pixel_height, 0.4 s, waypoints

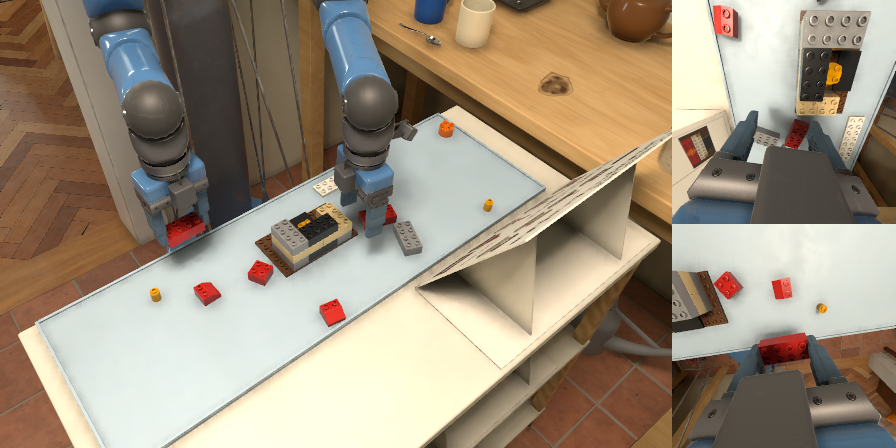R -227 691 621, 0 100 -1, -77 -1 -64, 62. L 60 709 671, 0 100 0, -48 0 88, 71. Base. Camera 804, 2 74 67, 100 -3 0

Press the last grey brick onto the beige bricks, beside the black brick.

R181224113500500500490 L405222058500522500500 B500500500
